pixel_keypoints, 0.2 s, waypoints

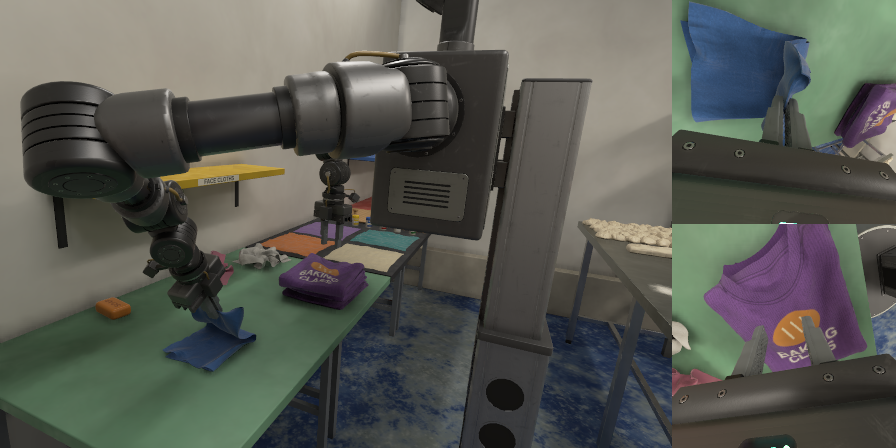R -15 55 1181, -6 97 23, 80 18 -58, 42. L -259 185 829, 14 75 65, 36 -65 67, 5. Base. Camera 467, 6 -97 -23

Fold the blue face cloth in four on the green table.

R496467500 L341605461372644473367656479 B500500500
